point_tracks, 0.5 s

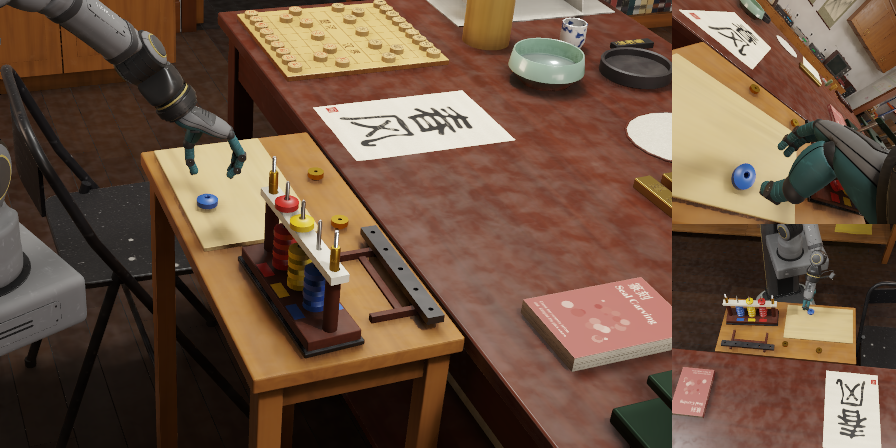R -193 -86 1747, -6 85 53, 100 3 7, 44, tips 12 11 104, 20 68 105, 6 68 105. Base. Camera 944, 6 -85 -53
0: (211.8, 98.1, 1.683)
1: (190.8, 167.1, 1.745)
2: (231.9, 168.6, 1.749)
3: (0.012, 0.011, 0.104)
4: (0.020, 0.068, 0.105)
5: (0.006, 0.068, 0.105)
base: (0.000, 0.000, 0.000)

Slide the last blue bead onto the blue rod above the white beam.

0: (206.6, 114.7, 1.710)
1: (186.0, 181.9, 1.771)
2: (226.8, 183.4, 1.776)
3: (0.013, 0.011, 0.104)
